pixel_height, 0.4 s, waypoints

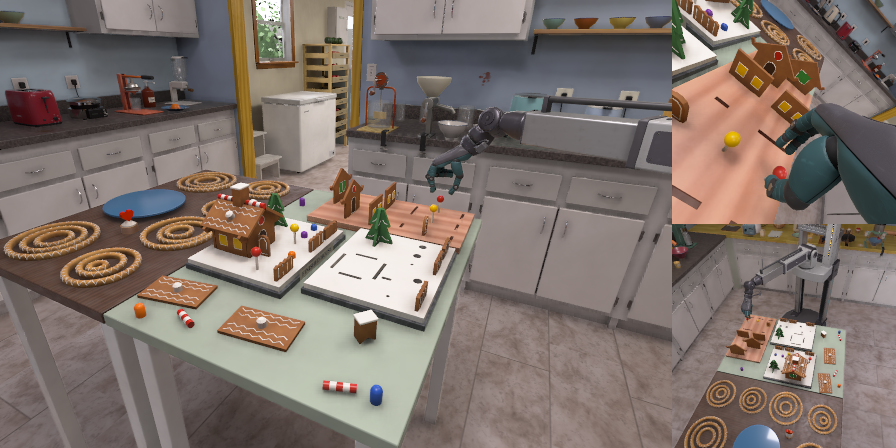R 320 367 1071, 0 100 0, -90 0 43, 37, tips 15 21 122, 24 74 123, 6 73 123, -8 32 78, -18 33 70. Base. Camera 452, 1 41 91, 100 -1 0

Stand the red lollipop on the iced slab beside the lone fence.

R441187079500501500501t500500500m500500500r500500499l500500501 B500500500
